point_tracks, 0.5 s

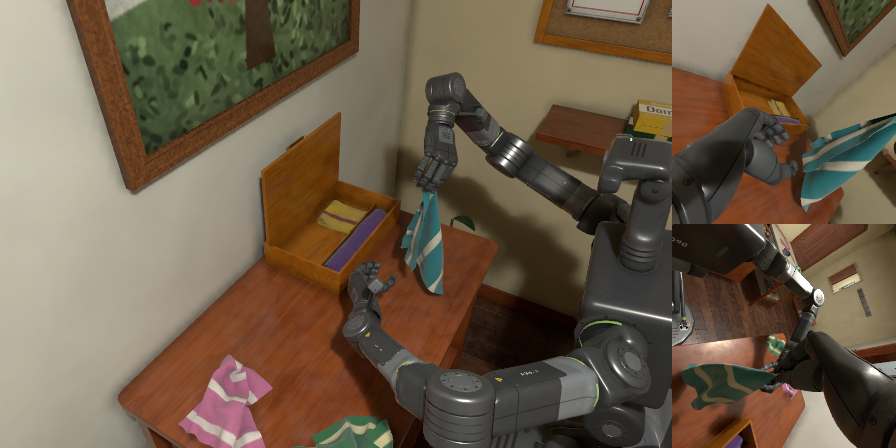R 217 -86 1126, -32 82 47, 15 53 -83, 0, tips 12 44 125, 22 50 126, 3 51 128, -13 47 122, -27 49 110. L 114 116 1169, 67 -25 70, 73 42 -54, 33, tips 15 -23 124, 21 -71 125, 4 -71 125, -12 -71 122, -28 -74 109. Camera 982, 0 -78 -62
0: (452.1, 138.2, 1.069)
1: (428.3, 183.5, 1.134)
2: (431.0, 187.6, 1.117)
3: (0.012, 0.044, 0.125)
4: (0.022, 0.050, 0.126)
5: (0.003, 0.051, 0.128)
6: (-0.013, 0.047, 0.122)
7: (-0.027, 0.049, 0.110)
10: (350.5, 289.2, 1.085)
11: (391.8, 277.2, 1.155)
12: (374.3, 266.5, 1.184)
13: (0.015, -0.023, 0.124)
14: (0.021, -0.071, 0.125)
15: (0.004, -0.071, 0.125)
16: (-0.012, -0.071, 0.122)
17: (-0.028, -0.074, 0.109)

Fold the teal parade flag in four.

0: (451.4, 137.8, 1.071)
1: (429.4, 185.3, 1.129)
2: (434.3, 189.2, 1.113)
3: (0.017, 0.069, 0.115)
4: (0.020, 0.037, 0.120)
5: (0.005, 0.040, 0.122)
10: (346.7, 279.8, 1.105)
11: (390.4, 271.7, 1.167)
12: (374.6, 260.3, 1.199)
15: (0.004, -0.072, 0.125)
16: (-0.012, -0.072, 0.122)
17: (-0.028, -0.073, 0.110)
